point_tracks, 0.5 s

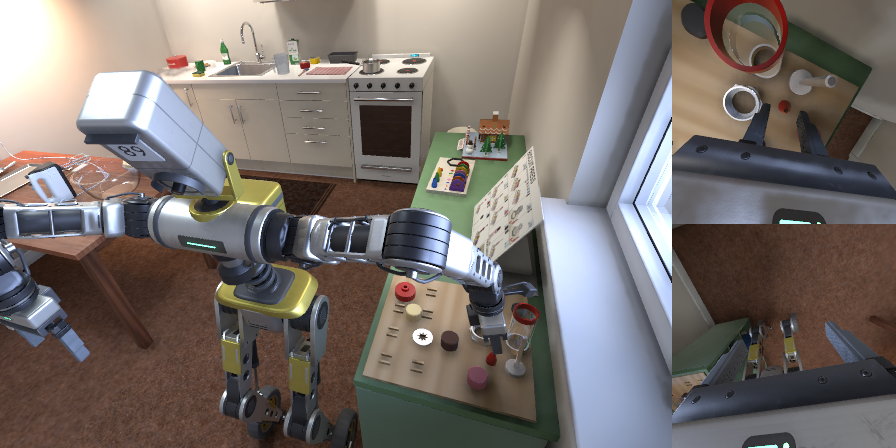R -513 224 674, 10 80 59, -94 -12 32, 110. L 364 266 840, 34 78 52, -14 59 -79, 38. Base. Camera 831, -10 -80 -59
0: (16.5, 300.6, 0.603)
1: (81.8, 352.9, 0.653)
2: (32.6, 337.1, 0.694)
10: (487.2, 304.5, 0.777)
11: (496.3, 350.1, 0.817)
12: (491.2, 328.7, 0.863)
base: (0.000, 0.000, 0.000)

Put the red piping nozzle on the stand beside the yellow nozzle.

10: (491.0, 306.4, 0.772)
11: (500.1, 352.2, 0.812)
12: (495.3, 330.5, 0.858)
